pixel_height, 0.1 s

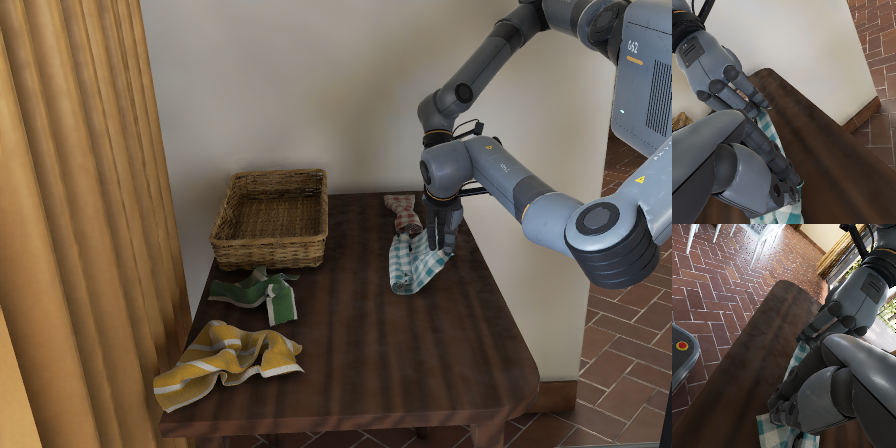R 209 555 1317, -1 100 0, -9 0 -100, 0, tips 16 40 125, 24 49 124, 6 51 126, -13 48 121. L 192 562 1172, 0 100 0, -9 0 -100, 0, tips 16 -37 125, 24 -49 125, 6 -47 125, -13 -47 121. Base. Camera 648, -2 40 92, 100 4 0

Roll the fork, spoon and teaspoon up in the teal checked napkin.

R437205106500500500501t503524491i499488495m500491495r500500500 L438238098500498500500t503476491i499513494m500506497r500500500 B500500500
